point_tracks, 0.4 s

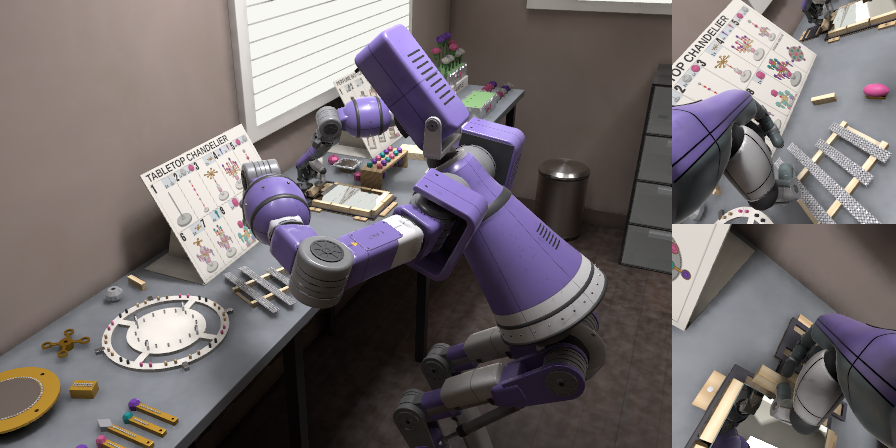R -64 -111 1979, 26 89 36, -82 1 57, 2, tips 18 34 106, 18 57 109, 7 45 65, -11 42 57. L -165 30 1466, 0 88 48, 31 45 -84, 11, tips 18 -29 107, 18 -66 108, 6 -44 74, -10 -41 66. Base. Camera 827, -3 -89 -45
0: (303.0, 149.8, 1.936)
1: (316.9, 186.5, 1.973)
2: (311.0, 186.8, 1.986)
3: (0.018, 0.034, 0.106)
4: (0.018, 0.057, 0.109)
5: (0.007, 0.045, 0.065)
6: (-0.011, 0.042, 0.057)
10: (258.9, 188.3, 1.408)
11: (263.4, 239.6, 1.453)
12: (260.4, 233.2, 1.479)
13: (0.018, -0.029, 0.107)
14: (0.018, -0.066, 0.108)
15: (0.006, -0.044, 0.074)
16: (-0.010, -0.041, 0.066)
base: (0.000, 0.000, 0.000)

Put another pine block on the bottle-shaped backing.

0: (301.8, 154.2, 1.941)
1: (317.1, 190.2, 1.978)
2: (311.8, 190.7, 1.990)
3: (0.017, 0.036, 0.105)
4: (0.019, 0.052, 0.106)
10: (258.9, 188.3, 1.408)
11: (263.4, 239.6, 1.453)
12: (260.4, 233.1, 1.479)
14: (0.018, -0.065, 0.108)
15: (0.006, -0.044, 0.073)
